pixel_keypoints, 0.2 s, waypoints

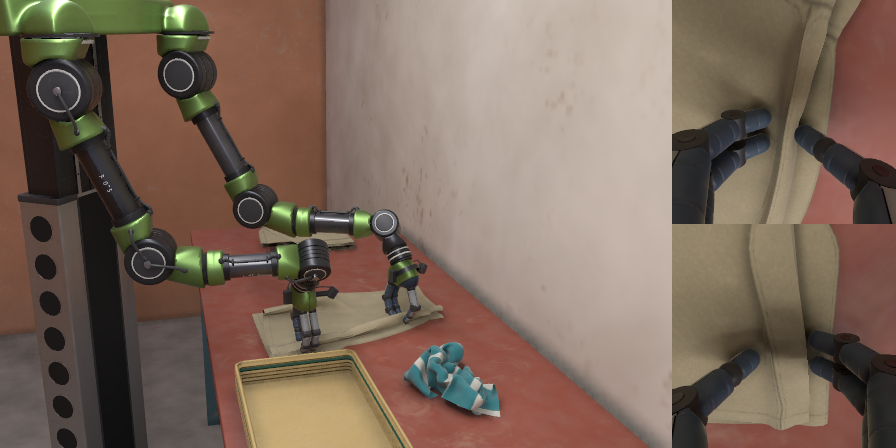R -77 276 1636, 0 96 28, 40 25 -88, 39, tips 0 -28 145, 12 28 146, -12 28 146. L 168 236 1767, -1 96 28, 60 23 -76, 18, tips 0 17 144, 12 -19 146, -12 -18 145. Base. Camera 1539, 0 -96 -28

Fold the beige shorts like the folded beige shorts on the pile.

R466602501464666499470679503t500507498i500494499m500495499 L566570500570641498558631502t500504501i500498500m500497501 B500500500
